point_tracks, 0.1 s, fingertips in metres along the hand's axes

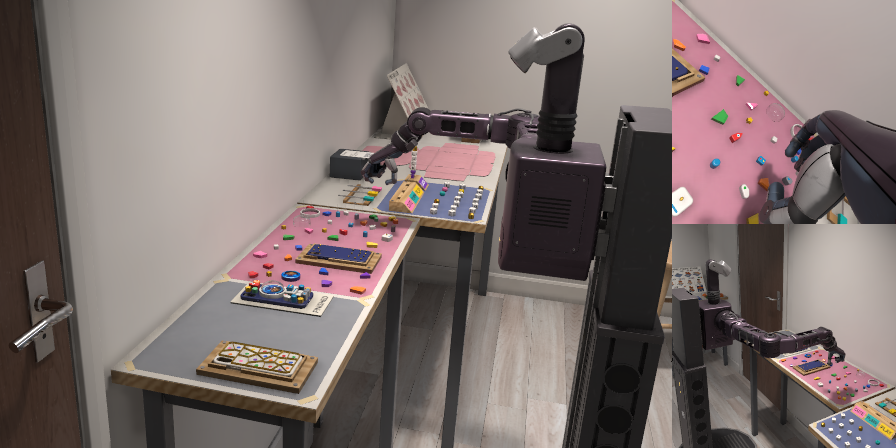R 116 -104 1896, -3 94 34, -96 -11 24, 18, tips 14 18 91, 14 61 91, 6 37 63, -8 34 56, -18 33 50. Base. Camera 1500, 3 -94 -34
0: (380.7, 139.5, 1.856)
1: (385.5, 184.5, 1.892)
2: (371.6, 183.0, 1.901)
3 thumb: (0.014, 0.018, 0.091)
4 index: (0.014, 0.061, 0.091)
5 middle: (0.006, 0.037, 0.063)
6 ring: (-0.008, 0.034, 0.056)
7 little: (-0.018, 0.033, 0.050)
base: (0.000, 0.000, 0.000)

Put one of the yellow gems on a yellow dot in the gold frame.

0: (380.6, 139.4, 1.854)
1: (385.4, 184.3, 1.891)
2: (371.5, 182.9, 1.900)
7 little: (-0.018, 0.032, 0.050)
base: (0.000, -0.014, 0.000)
